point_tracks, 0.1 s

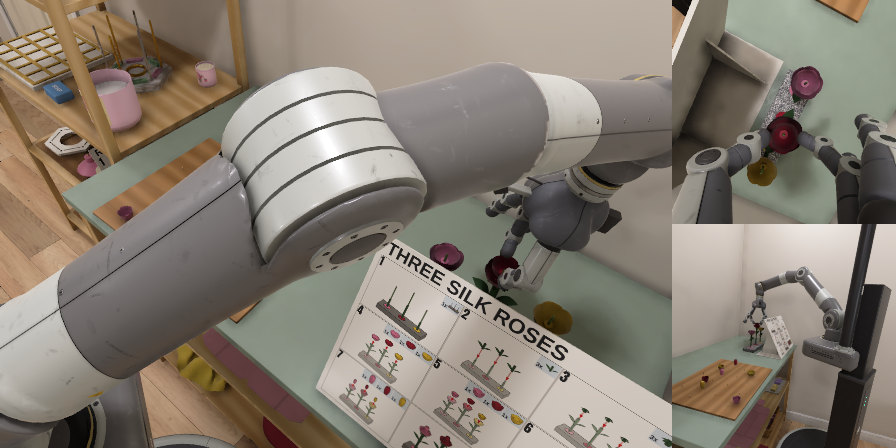R 260 57 700, -23 59 77, 26 -72 64, 35, tips 0 -30 176, 30 100 174, 0 28 178, -30 95 177. Camera 764, 3 -67 -74
0: (557.3, 212.0, 0.607)
1: (508.8, 276.0, 0.682)
2: (509.8, 247.3, 0.717)
3: (0.000, -0.030, 0.176)
4: (0.030, 0.100, 0.174)
5: (0.000, 0.028, 0.178)
6: (-0.030, 0.095, 0.177)

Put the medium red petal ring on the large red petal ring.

0: (556.0, 214.5, 0.611)
1: (508.1, 273.9, 0.690)
2: (508.9, 253.0, 0.716)
3: (0.000, -0.022, 0.174)
4: (0.030, 0.100, 0.175)
5: (0.000, 0.016, 0.175)
